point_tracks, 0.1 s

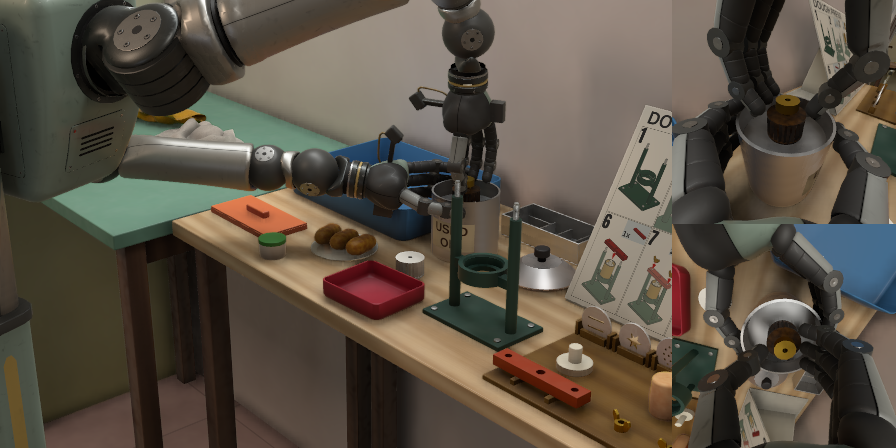R 205 -73 1746, 5 89 45, 43 -42 80, 36, tips 0 -28 145, 23 26 146, 0 26 147, -23 26 146. L 194 -43 1765, 98 17 -13, -19 39 -90, 102, tips 0 62 145, 23 -52 147, 0 -57 146, -23 -56 146. Base. Camera 1584, -2 -92 -38
0: (466.8, 104.2, 1.692)
1: (460.2, 183.6, 1.724)
2: (472.4, 169.5, 1.768)
3: (0.000, -0.028, 0.145)
4: (0.023, 0.026, 0.146)
5: (0.000, 0.026, 0.147)
6: (-0.023, 0.026, 0.146)
10: (383.1, 183.2, 1.781)
11: (454.4, 210.7, 1.711)
12: (461.2, 182.2, 1.820)
13: (0.000, 0.062, 0.145)
14: (0.023, -0.052, 0.147)
15: (0.000, -0.057, 0.146)
16: (-0.023, -0.056, 0.146)
base: (0.000, 0.000, 0.000)

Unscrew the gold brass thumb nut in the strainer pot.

0: (464.1, 103.2, 1.695)
1: (452.9, 181.3, 1.732)
2: (479.4, 170.9, 1.760)
3: (0.000, -0.027, 0.145)
4: (0.023, 0.025, 0.146)
6: (-0.023, 0.025, 0.147)
10: (383.0, 183.2, 1.781)
11: (454.8, 208.7, 1.717)
12: (460.7, 183.8, 1.814)
13: (0.000, 0.056, 0.146)
14: (0.023, -0.051, 0.147)
15: (0.000, -0.053, 0.146)
16: (-0.023, -0.052, 0.147)
